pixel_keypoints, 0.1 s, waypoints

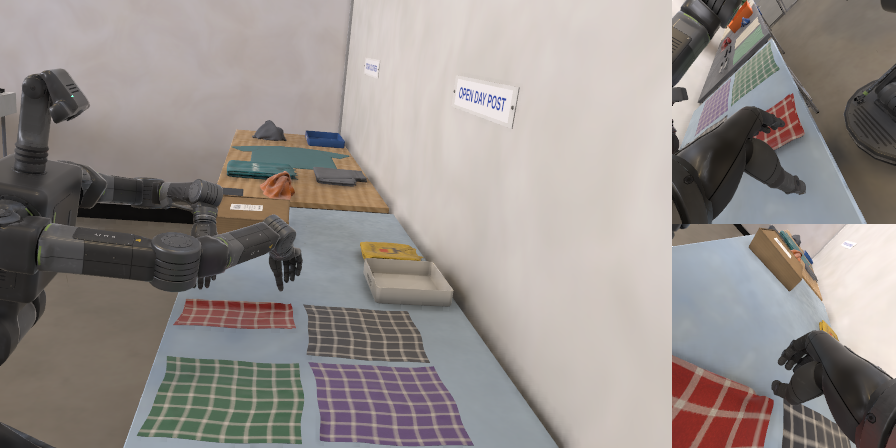R -144 153 1629, 4 90 44, 2 -44 90, 25, tips 15 27 124, 21 67 125, 4 67 125, -12 67 122, -28 69 109. L -365 135 1614, -10 96 27, -19 -29 94, 95, tips 15 8 124, 21 -100 126, 4 -104 125, -13 -104 122, -28 -102 104. Base. Camera 674, 10 -96 -28

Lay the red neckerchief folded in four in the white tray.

R439527477440596474444581479t500498500i500502500m500502500r500502500l500502500 L368507501363564491367581509t500484501i500511499m500516500r500515500l501511505 B500500500
